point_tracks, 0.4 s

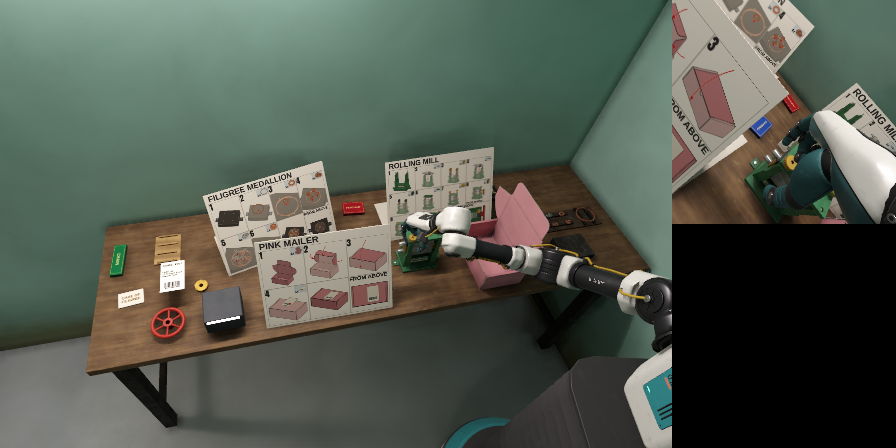R 240 54 1389, -7 64 76, -58 -65 49, 39, tips 15 9 124, 16 83 126, 6 43 73, -10 41 62, -22 39 56. Base. Camera 1319, 3 -63 -77
0: (419.3, 215.1, 1.298)
1: (417.3, 246.4, 1.375)
2: (405.0, 233.9, 1.404)
3: (0.015, 0.009, 0.124)
4: (0.016, 0.083, 0.126)
5: (0.006, 0.043, 0.073)
6: (-0.010, 0.041, 0.062)
7: (-0.022, 0.039, 0.056)
base: (0.000, 0.000, 0.000)

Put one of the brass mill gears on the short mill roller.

0: (416.4, 243.4, 1.239)
1: (411.7, 275.0, 1.315)
2: (397.7, 262.7, 1.338)
3: (0.015, 0.010, 0.125)
5: (0.006, 0.043, 0.074)
6: (-0.010, 0.041, 0.065)
7: (-0.021, 0.039, 0.059)
